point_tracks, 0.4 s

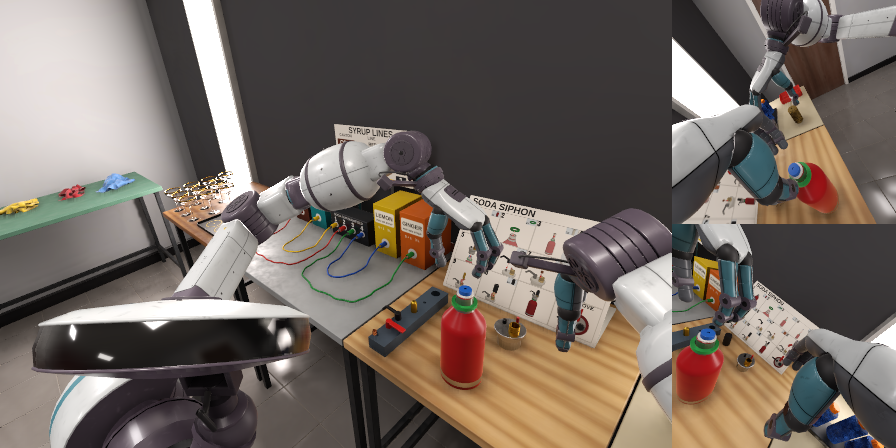R 394 155 619, 14 83 54, 52 -52 67, 97, tips 21 0 153, 30 116 154, 6 119 154. L 251 79 739, 12 92 37, -78 -15 61, 56, tips 21 -20 153, 30 -97 155, 6 -97 155. Base. Camera 1577, -11 -90 -43
0: (581.9, 258.9, 0.555)
1: (563.0, 339.2, 0.580)
2: (569.5, 291.4, 0.659)
3: (0.021, 0.000, 0.153)
4: (0.030, 0.116, 0.154)
5: (0.006, 0.119, 0.154)
10: (458.5, 206.8, 0.695)
11: (440.4, 258.2, 0.763)
12: (477.3, 266.1, 0.716)
13: (0.021, -0.020, 0.153)
14: (0.030, -0.097, 0.155)
15: (0.006, -0.097, 0.155)
base: (0.000, 0.000, 0.000)

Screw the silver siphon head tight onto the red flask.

0: (562.2, 257.9, 0.619)
1: (556.9, 332.3, 0.635)
2: (542.2, 288.2, 0.727)
3: (0.021, 0.001, 0.153)
4: (0.030, 0.115, 0.155)
5: (0.006, 0.115, 0.154)
10: (447.3, 200.6, 0.737)
11: (420.4, 255.0, 0.786)
12: (474.7, 259.2, 0.739)
13: (0.021, -0.002, 0.153)
14: (0.030, -0.115, 0.155)
15: (0.006, -0.115, 0.155)
